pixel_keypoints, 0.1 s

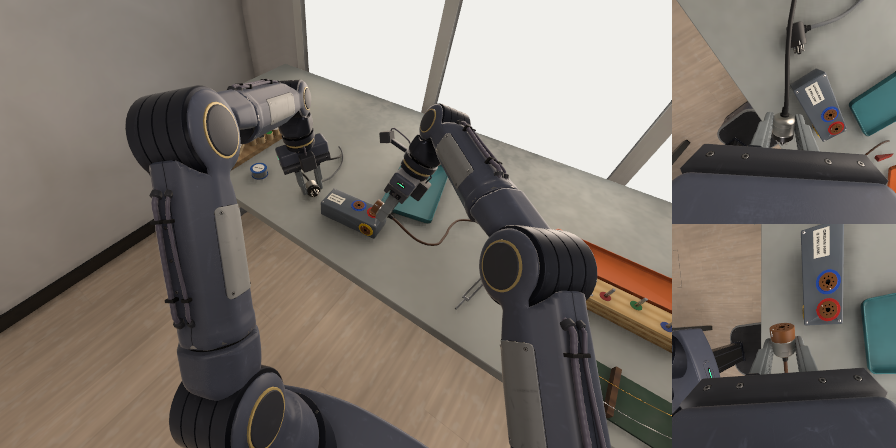R 111 -27 722, -39 67 63, 49 -42 76, 30. L -60 -93 784, 14 67 73, 92 -35 15, 30. Camera 655, 0 -66 -75

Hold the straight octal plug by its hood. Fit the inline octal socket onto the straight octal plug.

R576423500541483509544479478 L466376494483437489475442497
